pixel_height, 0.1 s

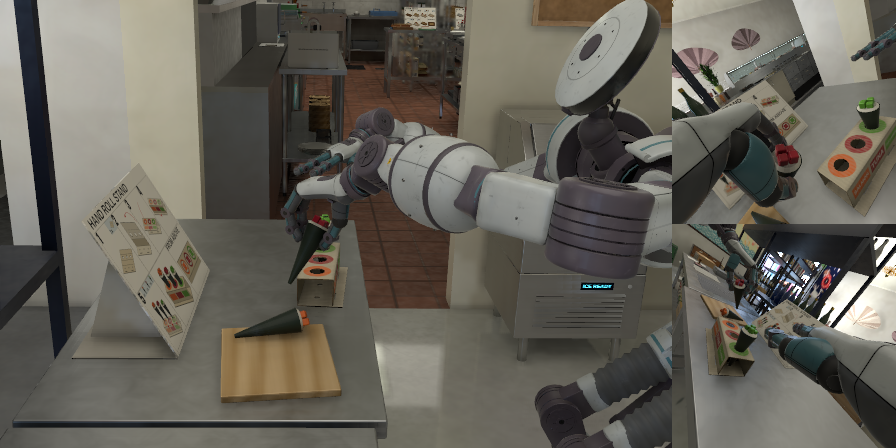R -2 522 1813, -28 91 -31, -60 -42 -69, 59, tips 89 108 107, 47 180 116, 8 194 121. L -38 477 1366, -19 95 23, 84 28 -47, 32, tips 22 -29 153, 30 -82 155, 6 -81 154. Base. Camera 660, 1 31 95, 100 -2 0

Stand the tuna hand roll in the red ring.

R331194138500500500499t500500500i500501499m500500500 L313223195513487491485t501491498i500506498m500502499
